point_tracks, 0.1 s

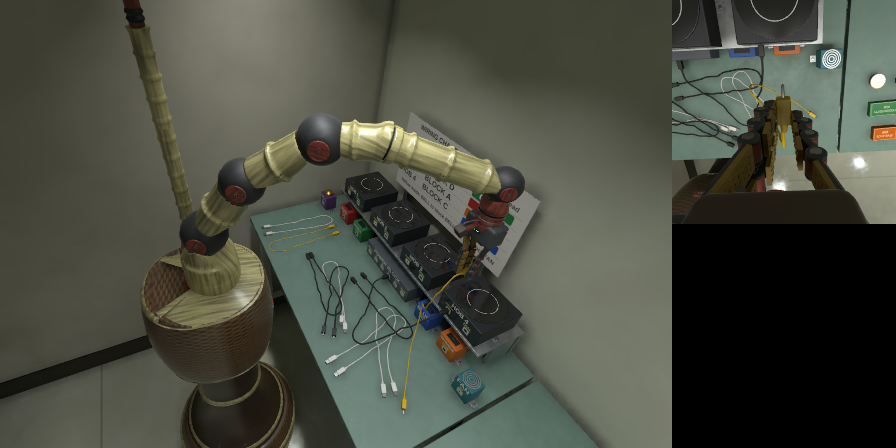R 356 123 959, -6 76 65, 43 61 -67, 15. Base. Camera 1164, 7 -75 -65
0: (479.8, 235.8, 0.880)
1: (461.1, 263.6, 0.970)
2: (469.7, 272.4, 0.947)
base: (0.000, 0.000, 0.000)

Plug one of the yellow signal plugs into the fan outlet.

0: (459.8, 241.9, 0.926)
1: (445.7, 269.5, 1.012)
2: (450.2, 274.5, 0.998)
